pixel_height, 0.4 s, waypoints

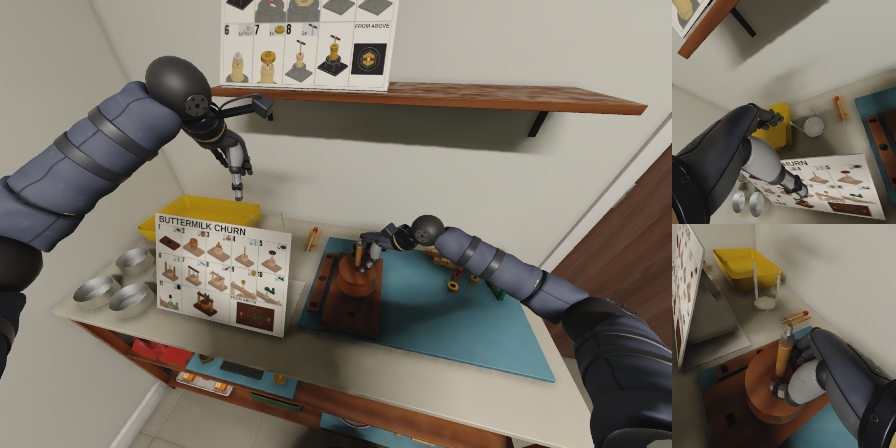R 65 498 435, -43 87 -22, -47 -1 88, 17, tips 16 24 124, 15 68 125, 6 45 63, -10 43 56, -22 42 51. L -210 243 454, 0 100 0, 15 0 -99, 96, tips 15 12 123, 21 -106 124, 4 -106 125, -13 -107 122, -28 -104 102. Base. Camera 648, 0 63 78, 100 0 0

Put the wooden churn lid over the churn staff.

R357262151500500500506t500495500i500505500m500500500r500500500l500500500 L242181405 B500500500
